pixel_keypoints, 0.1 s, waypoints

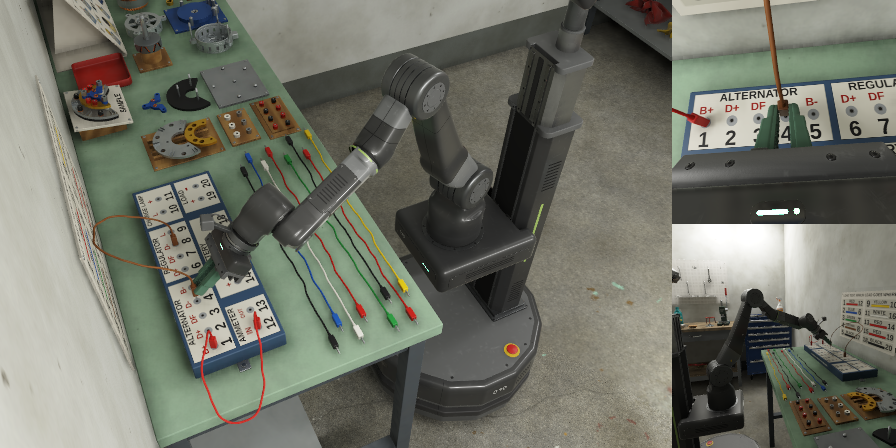R -273 124 1327, -64 69 32, -41 -67 62, 11. Base. Camera 1146, -1 -67 -74

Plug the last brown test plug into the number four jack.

R400534504366600506364588501 B500500500
